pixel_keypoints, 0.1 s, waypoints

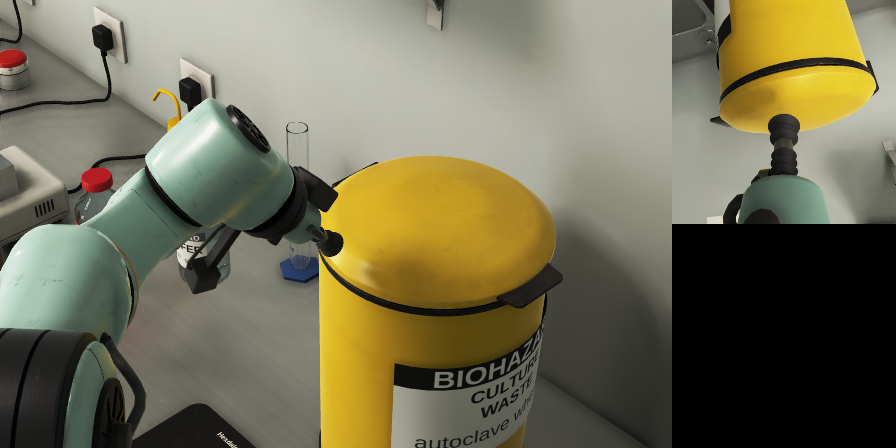R -4 19 1047, 48 35 81, -67 -44 59, 40. Camera 1053, 0 -80 -60

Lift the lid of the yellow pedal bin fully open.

R453489538536577535494534534
